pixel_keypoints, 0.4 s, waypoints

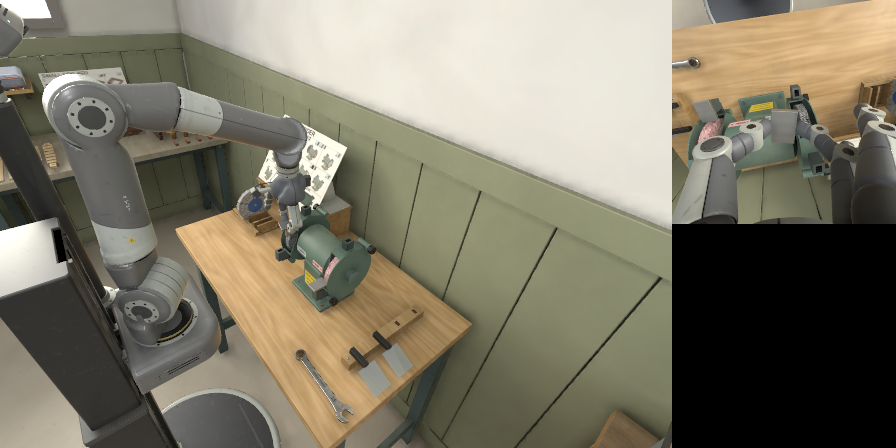R -142 -5 1005, -9 74 67, -45 -63 64, 28, tips 0 -28 176, 30 99 175, 0 24 178, -30 95 176. Base. Camera 882, 5 -81 -58

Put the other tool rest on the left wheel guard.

R441463576447515567441506556t500512496i500500500m500481493r500500500 B500500500
